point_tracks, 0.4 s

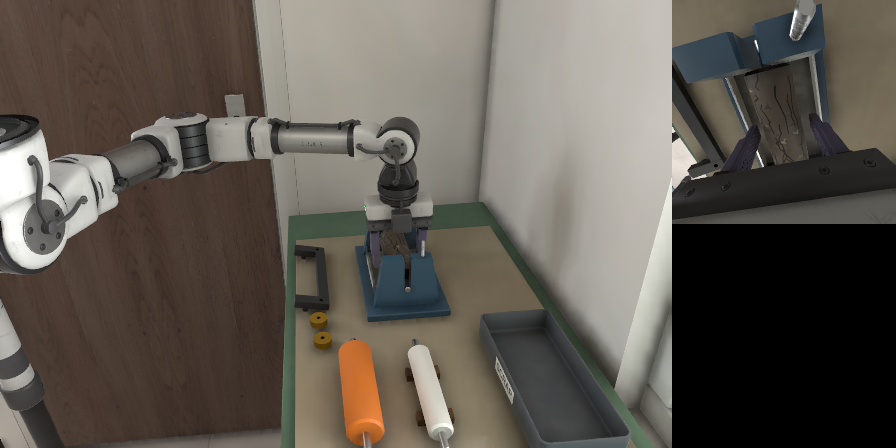R 113 62 968, 6 87 48, 100 -8 2, 68. Base. Camera 583, -5 -88 -48
0: (397.2, 197.7, 0.910)
1: (372.9, 259.0, 0.967)
2: (421.2, 255.2, 0.969)
base: (0.000, 0.000, 0.000)

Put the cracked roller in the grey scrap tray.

0: (396.7, 197.7, 0.911)
1: (381.9, 258.5, 0.968)
2: (412.6, 255.8, 0.969)
